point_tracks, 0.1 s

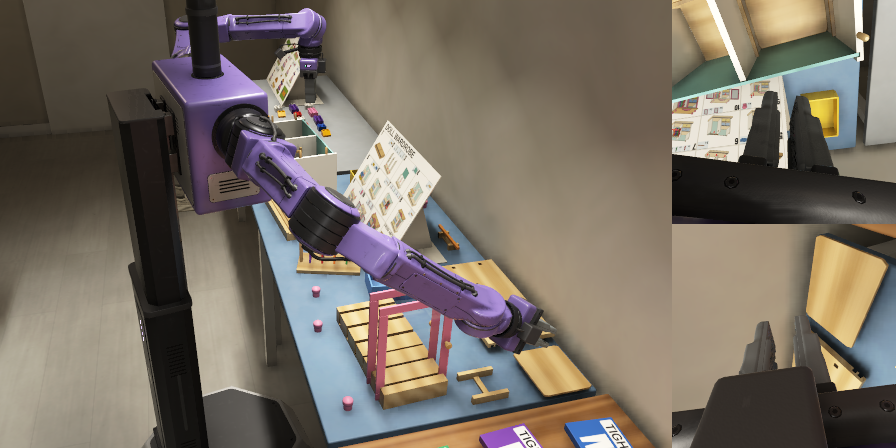R 405 215 1272, 74 30 61, -45 88 11, 20. L -74 -374 1931, 0 88 48, 10 -48 87, 14. Base. Camera 962, 1 -87 -49
0: (507.3, 320.6, 1.199)
1: (547.8, 324.6, 1.270)
2: (537.8, 342.4, 1.274)
10: (309.1, 56.0, 1.873)
11: (310.6, 94.8, 1.945)
12: (309.1, 98.3, 1.916)
base: (0.000, 0.000, 0.000)

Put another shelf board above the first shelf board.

0: (504.4, 331.3, 1.188)
1: (543.6, 334.9, 1.262)
2: (532.3, 352.0, 1.268)
10: (309.2, 56.1, 1.873)
11: (310.6, 94.8, 1.946)
12: (309.1, 98.4, 1.917)
